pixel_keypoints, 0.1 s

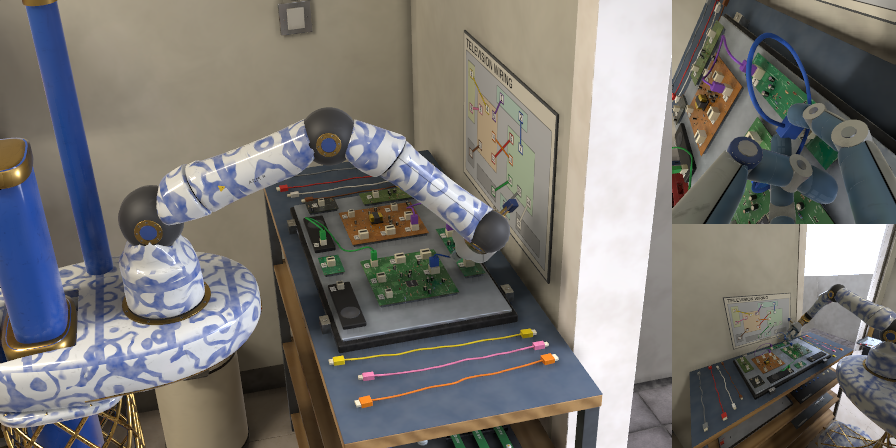R 266 39 1868, 1 10 99, 24 97 -10, 24, tips 0 29 102, 15 3 149, -15 6 150. Base. Camera 1053, -6 -87 -49

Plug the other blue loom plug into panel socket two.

R639524502629519502634540503t500500500i488499495m513497495 B500500500
